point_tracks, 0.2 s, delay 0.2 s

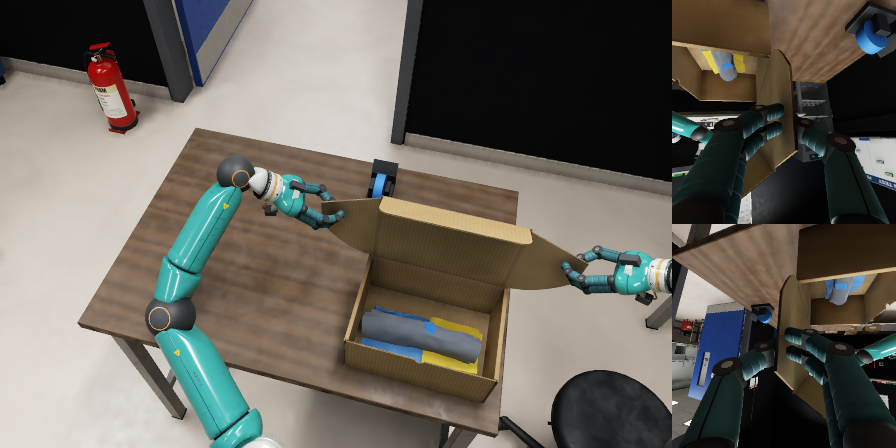R 467 84 1068, -65 -4 76, -53 74 -41, 0, tips 0 -8 145, 12 8 146, -12 8 146. L -2 -26 1147, 80 29 52, -1 -87 50, 0, tips 0 8 145, 12 -7 146, -12 -8 147. Base. Camera 1184, 1 -60 -80
0: (636.5, 272.4, 0.977)
1: (573.0, 261.7, 1.072)
2: (569.5, 269.6, 1.063)
3: (0.000, -0.008, 0.145)
4: (0.012, 0.008, 0.146)
5: (-0.012, 0.008, 0.146)
10: (286.0, 192.8, 1.085)
11: (333.9, 207.0, 1.152)
12: (334.0, 215.0, 1.142)
13: (0.000, 0.008, 0.145)
14: (0.012, -0.007, 0.146)
15: (-0.012, -0.008, 0.147)
base: (0.000, 0.000, 0.000)

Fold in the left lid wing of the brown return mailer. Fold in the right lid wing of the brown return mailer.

0: (632.0, 281.8, 0.961)
1: (571.2, 268.7, 1.062)
2: (566.5, 275.8, 1.053)
3: (0.000, 0.003, 0.140)
4: (0.012, 0.001, 0.143)
5: (-0.012, 0.000, 0.143)
10: (286.3, 202.7, 1.065)
11: (332.7, 213.6, 1.141)
12: (334.1, 221.5, 1.130)
13: (0.000, -0.003, 0.140)
14: (0.012, 0.001, 0.143)
15: (-0.012, 0.001, 0.143)
